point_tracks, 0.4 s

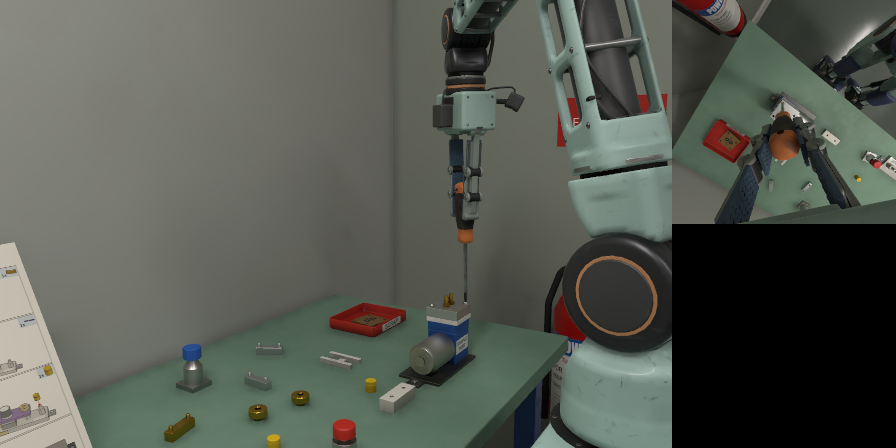R 212 -31 989, 2 99 16, 28 15 -95, 30. Base. Camera 402, -2 -99 -16
0: (464.0, 130.8, 0.970)
1: (456.0, 202.2, 1.013)
2: (470.7, 205.9, 0.965)
base: (0.000, 0.000, 0.000)

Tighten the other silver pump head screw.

0: (467.5, 131.1, 0.967)
1: (453.9, 204.2, 0.993)
2: (479.1, 204.8, 0.980)
